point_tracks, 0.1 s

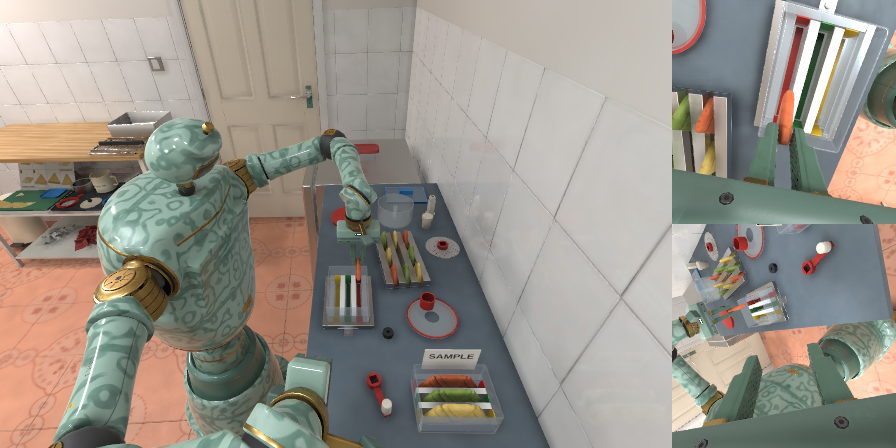R -22 234 497, 14 15 98, -11 98 -13, 46. L 63 99 954, 4 81 59, -100 1 5, 14. Base. Camera 790, -4 -80 -59
0: (300.2, 415.2, 0.380)
1: (322.7, 358.5, 0.502)
2: (317.4, 405.4, 0.493)
10: (357.1, 223.7, 0.883)
11: (351.2, 258.0, 0.955)
12: (363.1, 257.9, 0.953)
base: (0.000, 0.000, 0.000)

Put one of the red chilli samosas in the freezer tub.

0: (300.6, 415.1, 0.380)
1: (322.9, 358.4, 0.502)
2: (317.6, 405.4, 0.493)
10: (358.0, 230.1, 0.900)
11: (352.2, 263.6, 0.970)
12: (362.9, 263.6, 0.969)
